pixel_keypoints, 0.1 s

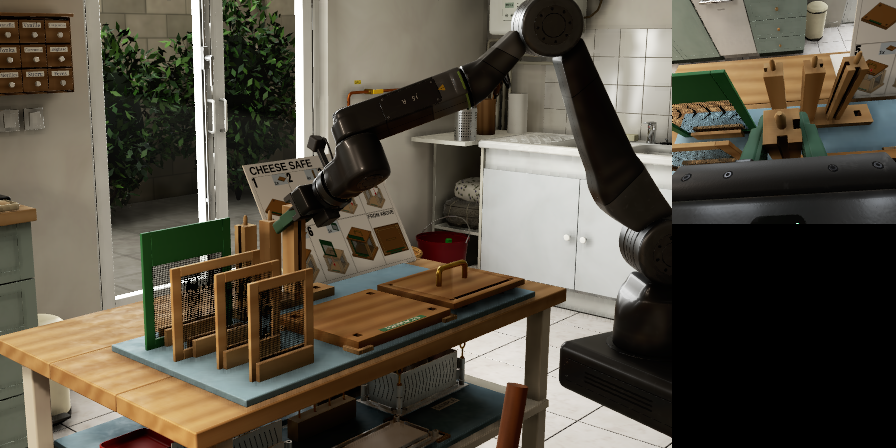R -88 1 1636, -59 45 67, 68 -16 71, 30. Base. Camera 535, 0 -98 -20

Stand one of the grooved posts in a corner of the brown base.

R489466501447513508455511495 B500500500
